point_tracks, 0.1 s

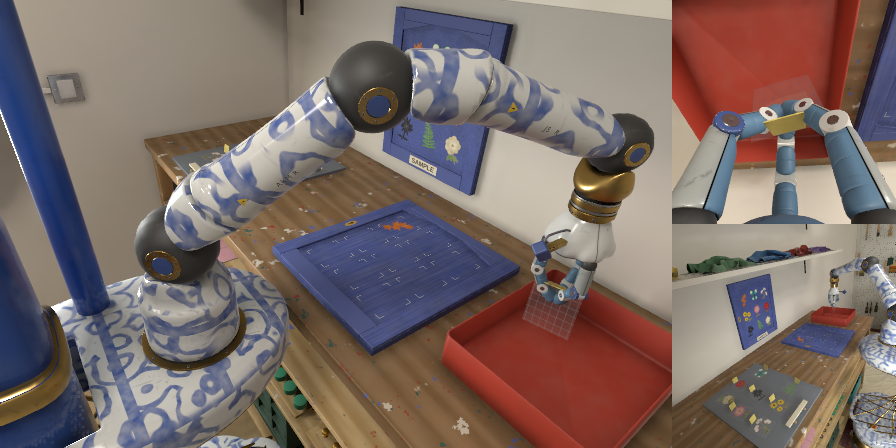R 348 110 683, -2 84 54, -1 -54 84, 0, tips 0 -6 145, 8 0 146, -4 5 146. Base. Camera 593, 3 -85 -53
0: (582.3, 229.5, 0.618)
1: (559.7, 297.6, 0.674)
2: (554.2, 289.0, 0.691)
3: (0.000, -0.006, 0.145)
4: (0.008, 0.000, 0.146)
5: (-0.004, 0.005, 0.146)
base: (0.000, 0.000, 0.000)

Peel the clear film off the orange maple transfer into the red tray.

0: (574.1, 251.8, 0.640)
1: (555.7, 320.9, 0.687)
2: (545.0, 302.6, 0.722)
3: (0.000, 0.013, 0.133)
4: (-0.018, -0.011, 0.127)
5: (0.019, -0.011, 0.126)
